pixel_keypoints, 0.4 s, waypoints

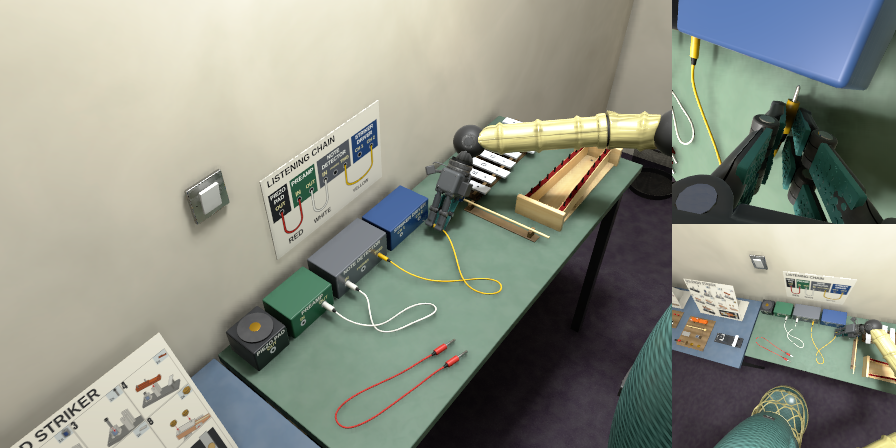R 274 -4 1594, -33 92 23, 59 1 81, 10. Camera 1133, -9 -74 -67

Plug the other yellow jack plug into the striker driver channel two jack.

R612432505594492507597492502
